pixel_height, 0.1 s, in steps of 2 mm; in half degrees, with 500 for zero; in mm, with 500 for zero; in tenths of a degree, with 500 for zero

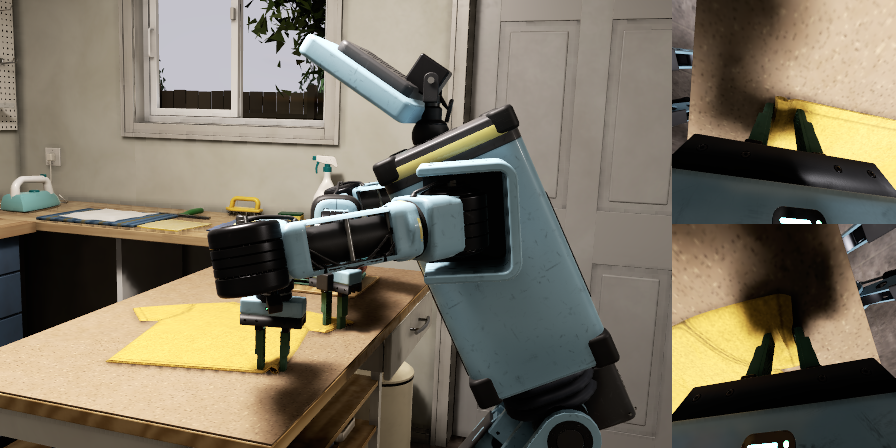R 7 437 1456, 0 100 0, 77 0 -63, 29. L -103 437 1189, -1 100 0, -99 -1 13, 30. Base. Camera 1291, 0 15 99, 100 -3 0

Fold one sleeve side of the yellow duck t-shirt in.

R332321426500500500498 L270363426500500500499 B500500500
